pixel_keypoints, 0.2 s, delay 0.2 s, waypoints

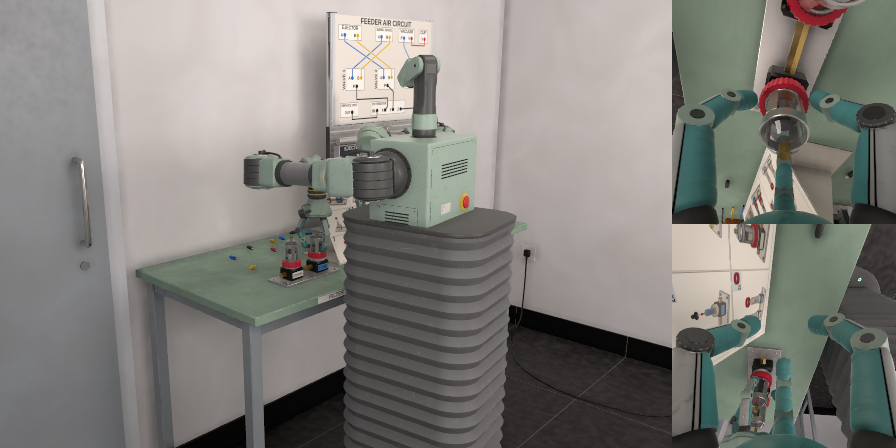R 108 -43 2148, 0 97 23, 40 21 -89, 53, tips 0 -34 147, 30 17 147, -30 17 146. L -60 63 2041, 0 97 23, -100 0 -3, 58, tips 0 37 147, 32 -19 147, -32 -18 147. Base. Camera 632, 0 -97 -23

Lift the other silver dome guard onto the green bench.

R531426500525476502537483498t500500500i500500500m499500501 L480462497471516503489519492t500493500i494504500m506503500 B500500500
